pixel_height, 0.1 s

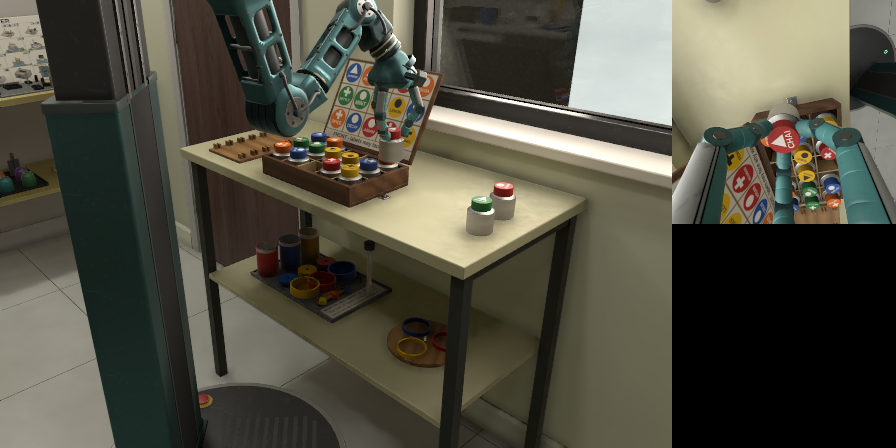R 110 360 1246, 1 100 0, -100 1 -1, 32, tips 0 -24 152, 21 12 152, -20 12 152. Base. Camera 498, -1 42 91, 100 1 0

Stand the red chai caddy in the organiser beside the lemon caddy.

R379118149500493501486t500511495i487492494m513492493 B500500500
